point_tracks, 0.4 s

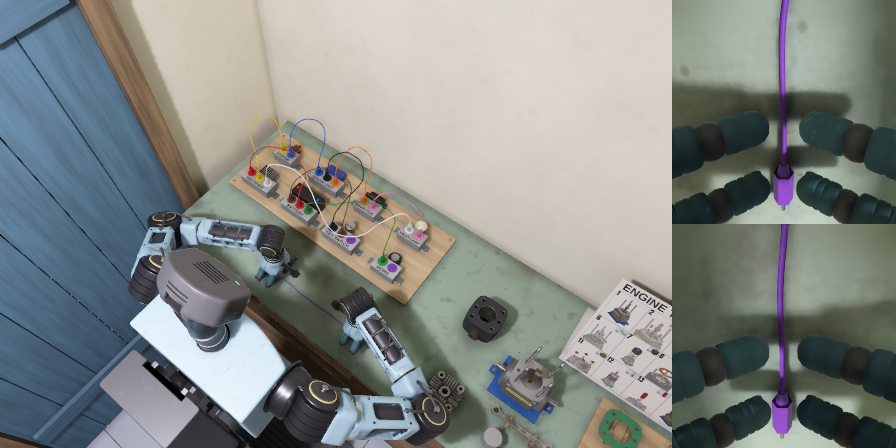R 70 322 1439, 8 56 82, 62 -67 40, 12, tips 19 -14 109, 19 14 109, -19 15 109, -19 -15 109. L -180 152 1552, -3 49 87, -63 67 -39, 13, tips 19 15 109, 19 -15 109, -19 -15 109, -19 15 109. Base. Camera 1408, -3 -53 -85
0: (357.7, 319.2, 1.340)
1: (356.2, 340.5, 1.432)
2: (363.0, 331.9, 1.445)
3: (0.019, -0.014, 0.109)
4: (0.019, 0.014, 0.109)
5: (-0.019, 0.015, 0.109)
6: (-0.019, -0.015, 0.109)
10: (273.5, 255.7, 1.447)
11: (272.9, 276.3, 1.545)
12: (280.2, 268.8, 1.558)
13: (0.019, 0.015, 0.109)
14: (0.019, -0.015, 0.109)
15: (-0.019, -0.015, 0.109)
16: (-0.019, 0.015, 0.109)
base: (0.000, 0.000, 0.000)

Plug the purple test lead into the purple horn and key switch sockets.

0: (357.7, 322.5, 1.356)
1: (356.1, 343.4, 1.449)
2: (363.0, 334.8, 1.461)
10: (274.9, 259.6, 1.464)
11: (274.4, 279.8, 1.562)
12: (281.6, 272.2, 1.575)
13: (0.019, 0.014, 0.109)
14: (0.019, -0.014, 0.109)
16: (-0.019, 0.014, 0.109)
